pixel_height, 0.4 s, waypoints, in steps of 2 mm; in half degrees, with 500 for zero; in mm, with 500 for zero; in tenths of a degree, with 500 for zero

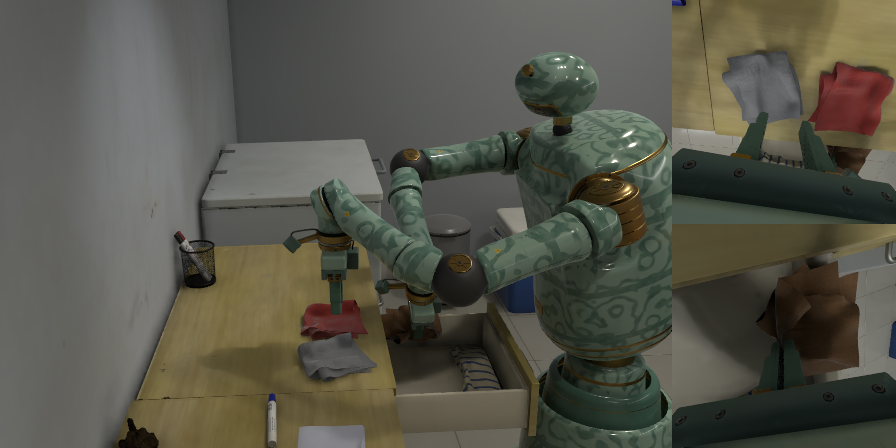R 163 777 1484, -1 92 38, -3 -38 92, 3. L -15 619 1314, 0 100 1, 6 -1 100, 40. Base. Camera 1482, -1 33 94, 100 3 0

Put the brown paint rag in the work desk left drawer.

R417346339492500500499 L336302431500501500500 B500500500
